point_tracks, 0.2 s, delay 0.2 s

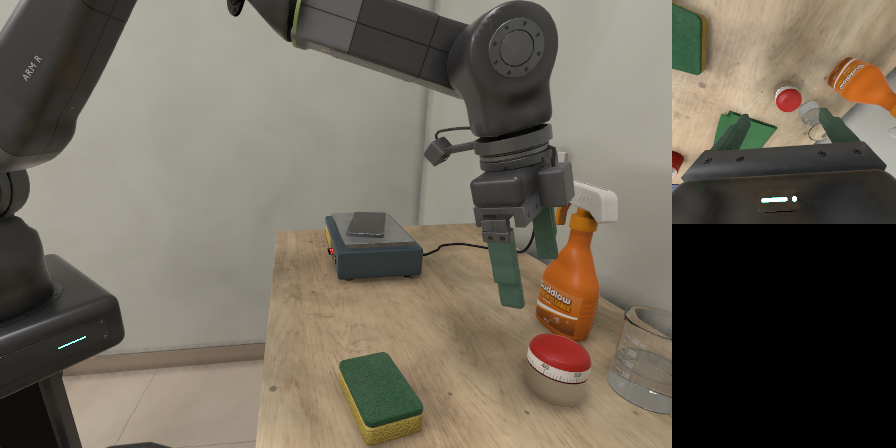R 214 50 380, 28 93 25, 69 -38 61, 100. Camera 318, 0 -95 -30
0: (513.8, 162.6, 0.349)
1: (508.6, 296.5, 0.343)
2: (547.1, 246.0, 0.417)

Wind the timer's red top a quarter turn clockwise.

0: (491.2, 151.7, 0.350)
1: (491.6, 288.3, 0.340)
2: (535.7, 231.7, 0.418)
